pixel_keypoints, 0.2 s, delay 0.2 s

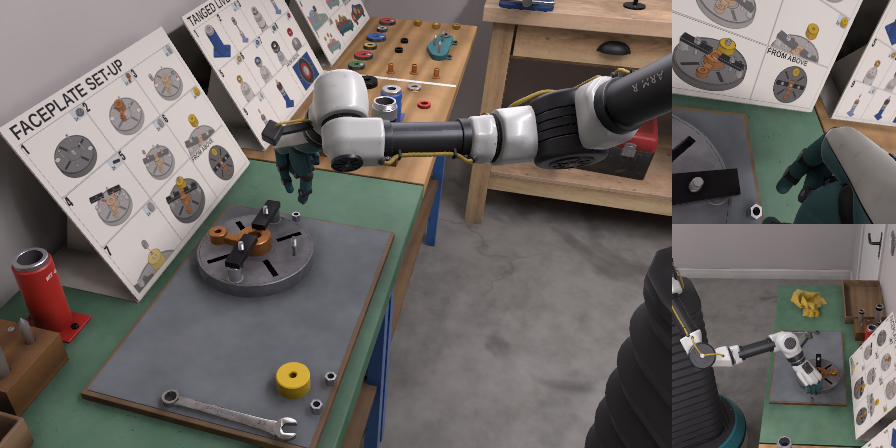R -67 -55 1034, 0 81 58, -58 -47 66, 12, tips 15 27 124, 15 66 126, 6 43 74, -10 40 66, -22 39 59. Base. Camera 633, 0 -81 -58

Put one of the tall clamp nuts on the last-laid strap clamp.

R456389526463486526455476523t500500500i500500500m500500499r500500499l500500500 B500500500
